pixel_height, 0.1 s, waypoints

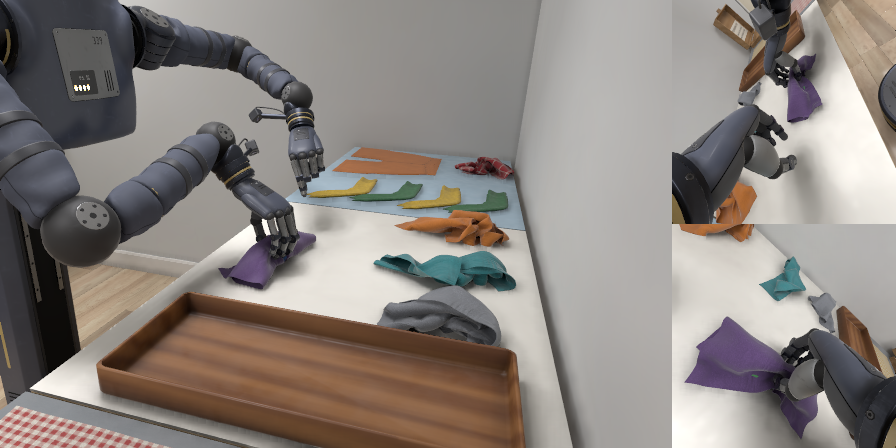R -106 367 870, 2 100 -1, 94 -2 -34, 20, tips 15 33 122, 21 66 124, 4 69 125, -13 65 122, -28 67 109. L -62 309 1076, 17 98 -5, -6 6 100, 15, tips 15 -25 124, 15 -68 125, 7 -44 74, -10 -41 66, -21 -39 60. Base. Camera 401, 1 34 94, 100 -4 0

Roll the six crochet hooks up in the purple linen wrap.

R273243041500500499491t500506499i500495499m500497500r500498500l501498500 L303188092500500499499t500500500i500500500m500501500r500500500l500500500 B500500500
